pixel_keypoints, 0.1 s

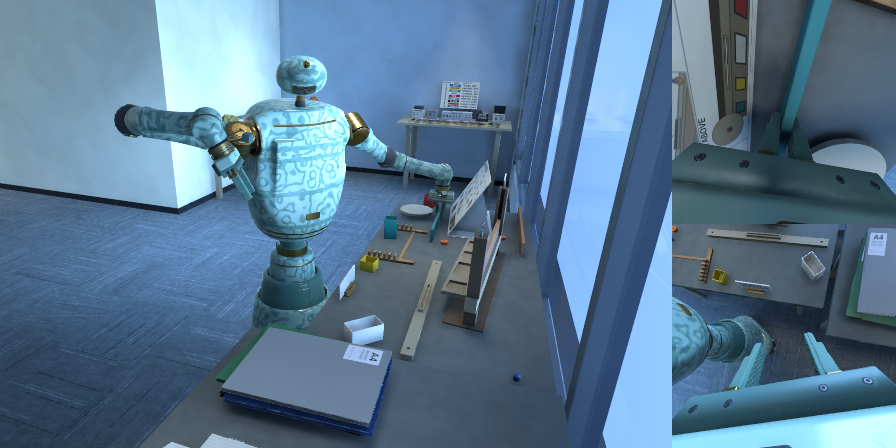R -243 -89 1264, 46 82 34, 6 36 -93, 56. L 489 -38 2154, -2 94 35, -94 -13 30, 12. Base. Camera 744, 2 -94 -35

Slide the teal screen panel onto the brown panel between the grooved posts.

R389395500 L604448499600484498604485500 B500500500
